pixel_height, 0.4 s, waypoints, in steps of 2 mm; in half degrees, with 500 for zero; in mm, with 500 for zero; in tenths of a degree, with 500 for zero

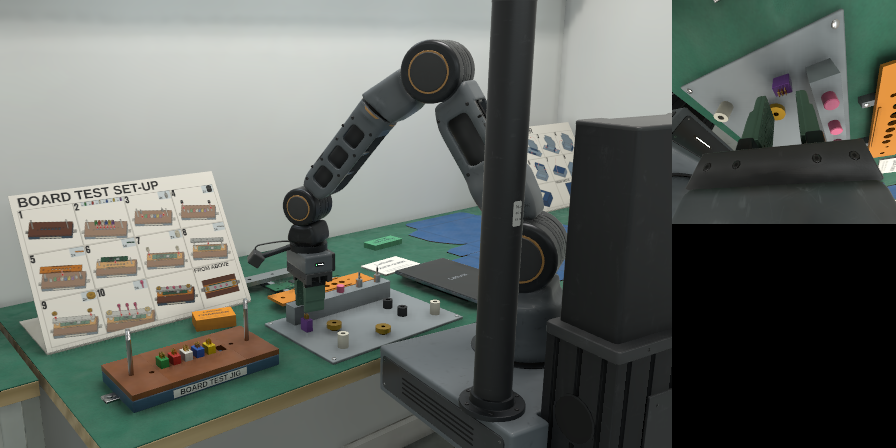R -52 459 1206, 0 100 0, -44 0 90, 29. Base. Camera 1322, 0 25 97, 100 1 0

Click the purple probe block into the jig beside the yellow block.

R309302429500482500500 B500500500
